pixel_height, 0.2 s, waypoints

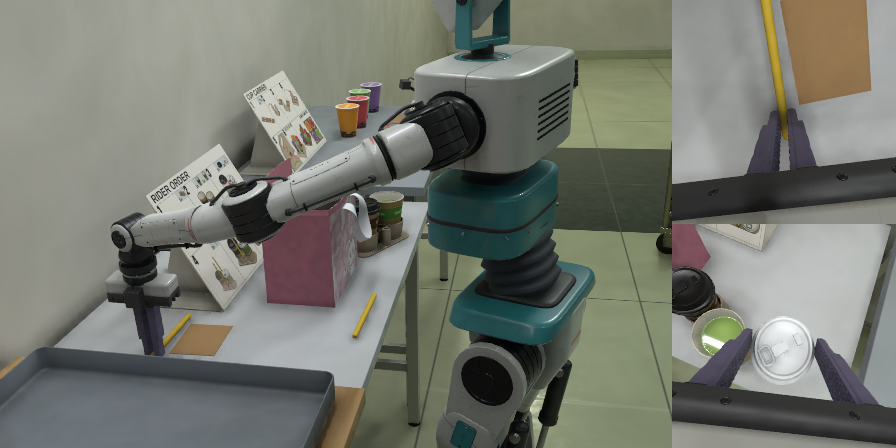R 117 595 2019, -57 82 -2, -4 0 100, 85. L -395 761 1332, 1 100 6, 97 0 -24, 10. Base. Camera 775, -2 36 93, 100 5 0

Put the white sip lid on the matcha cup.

R388163176500500500499 L154350014500500500498 B500500500
